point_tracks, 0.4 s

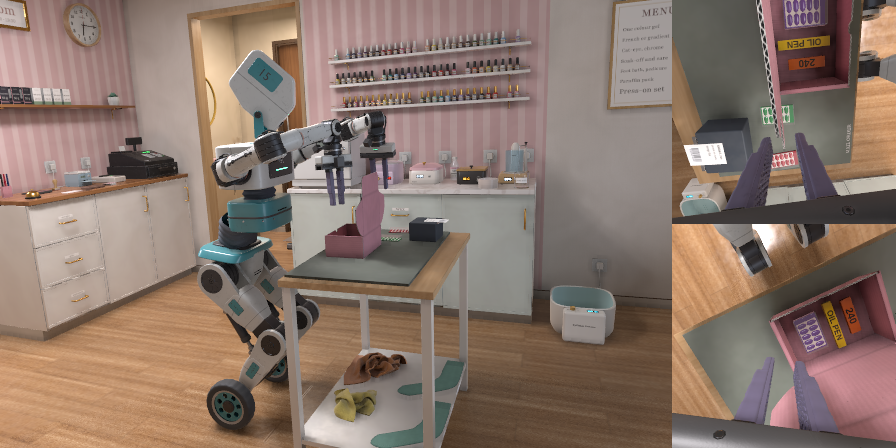R 4 -80 1807, 9 99 13, 82 -15 55, 26. L 175 -150 1978, 12 91 39, -94 -2 34, 31. Base. Camera 496, -5 -98 -20
0: (333.2, 167.0, 1.791)
1: (330.9, 201.5, 1.795)
2: (341.5, 199.8, 1.820)
10: (377.1, 154.9, 1.931)
11: (373.5, 184.6, 1.987)
12: (386.0, 184.6, 1.969)
base: (0.000, 0.000, 0.000)

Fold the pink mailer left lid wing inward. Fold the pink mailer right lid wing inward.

0: (331.5, 155.4, 1.721)
1: (326.8, 191.1, 1.725)
2: (340.3, 190.3, 1.730)
10: (377.0, 155.0, 1.932)
11: (373.4, 184.7, 1.987)
12: (386.0, 184.7, 1.970)
